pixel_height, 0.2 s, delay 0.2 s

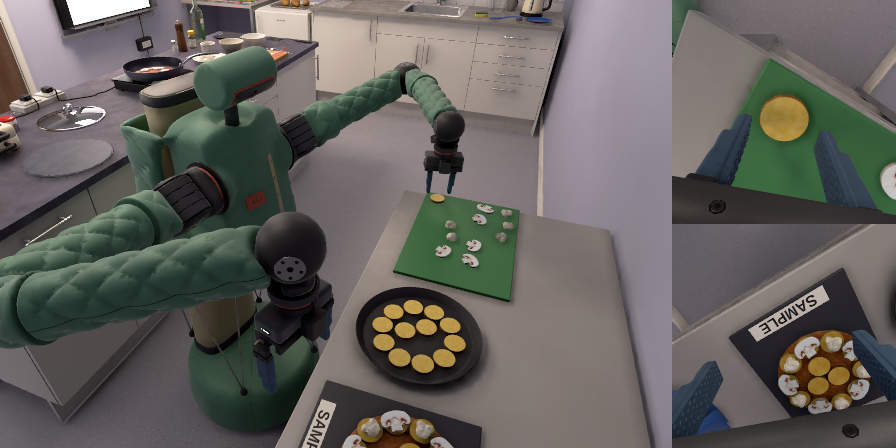R -53 552 431, 0 100 0, 61 0 79, 110. L 328 724 1207, 0 100 0, 100 0 -7, 54. Camera 775, 0 58 81, 100 -1 0

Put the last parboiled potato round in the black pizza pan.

R297355224500500500500 L437195024500500500500
